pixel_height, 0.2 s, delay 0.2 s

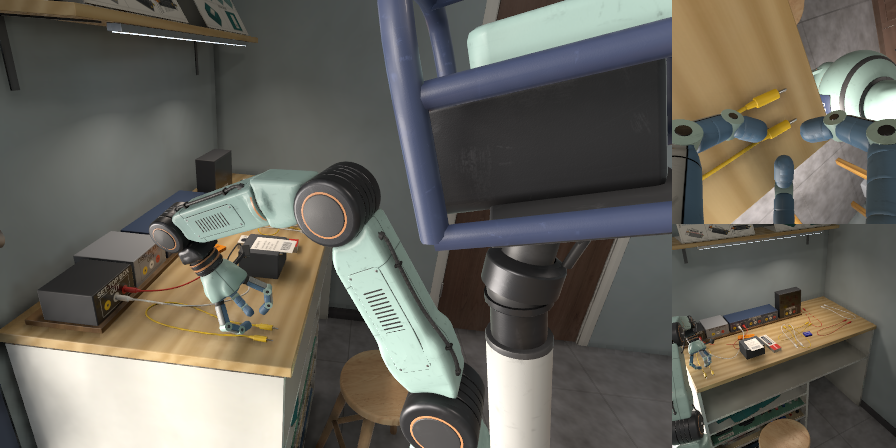R -133 520 695, 57 82 5, 48 -27 -83, 33, tips 0 -24 133, 21 12 133, -21 12 133. Base. Camera 569, 3 39 92, 100 -7 0

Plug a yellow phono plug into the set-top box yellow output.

R249322037499480501501t500500500i500500500m500500500 B500500500
